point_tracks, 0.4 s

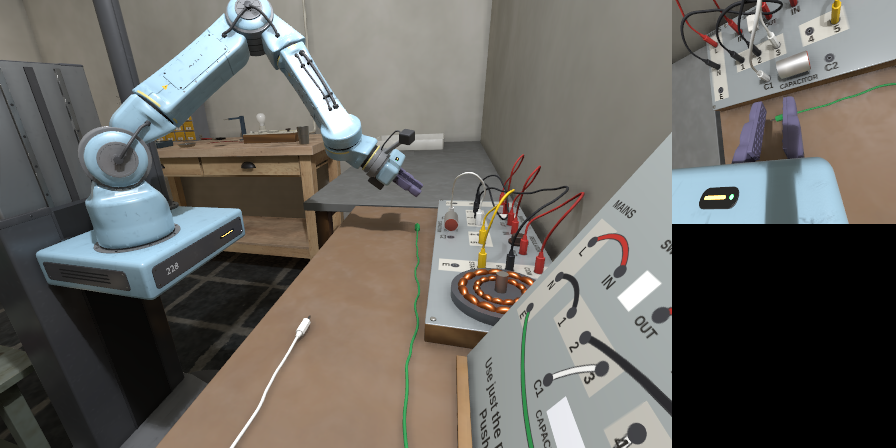R 171 -74 713, 81 58 3, -33 51 -80, 21. Base. Camera 304, -7 -93 -35
0: (369.0, 156.3, 0.709)
1: (415.3, 184.9, 0.729)
2: (412.6, 193.0, 0.696)
base: (0.000, 0.000, 0.000)

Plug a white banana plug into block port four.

0: (359.0, 155.0, 0.667)
1: (404.5, 192.9, 0.679)
2: (395.5, 202.9, 0.653)
